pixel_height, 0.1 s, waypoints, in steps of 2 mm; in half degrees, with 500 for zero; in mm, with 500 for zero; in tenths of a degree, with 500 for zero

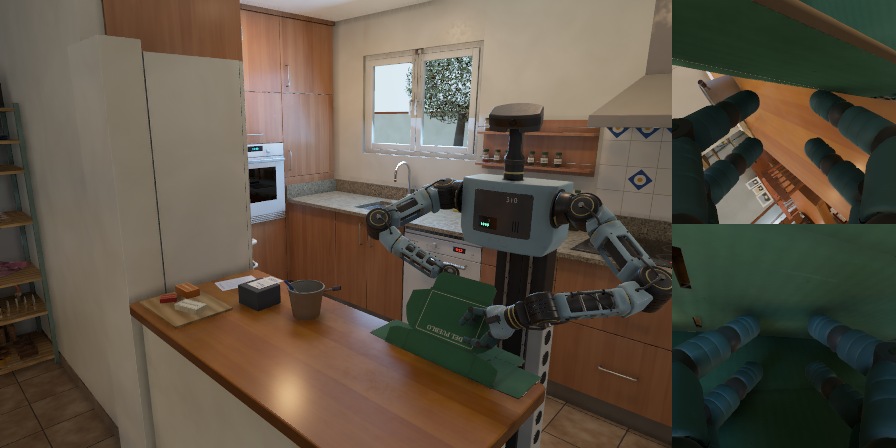R 292 657 1255, -33 64 -69, 90 0 -43, 29, tips 19 -23 131, 19 23 131, -19 23 132, -19 -23 132. L 363 572 1136, -58 56 60, 7 76 -65, 31, tips 19 24 131, 19 -24 131, -19 -23 131, -19 23 131. Base. Camera 1627, 0 23 97, 100 1 0

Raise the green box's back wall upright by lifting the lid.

R432340482501500499504t501498501i500501501m500500499r500501499 L458343526521479478499t500499500i500499500m500500500r500500500 B500501500
